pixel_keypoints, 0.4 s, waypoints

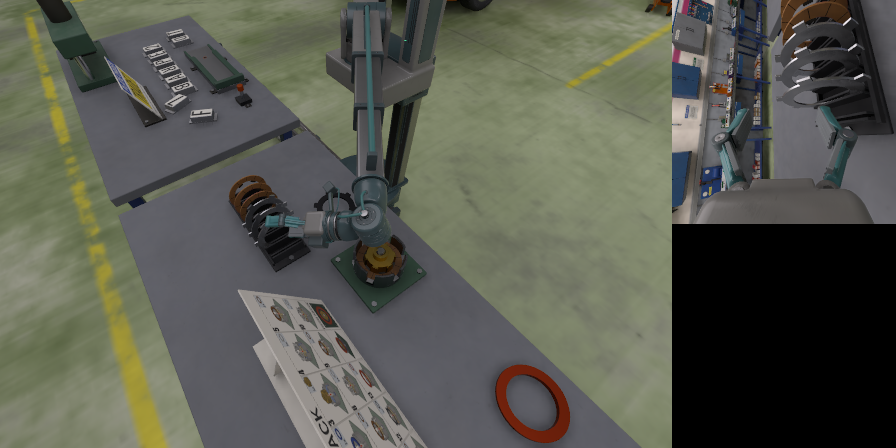R -131 8 741, -89 2 45, 44 28 86, 81. Base. Camera 735, -2 -59 -81

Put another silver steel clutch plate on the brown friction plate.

R485504512428496510453513510 B500500500
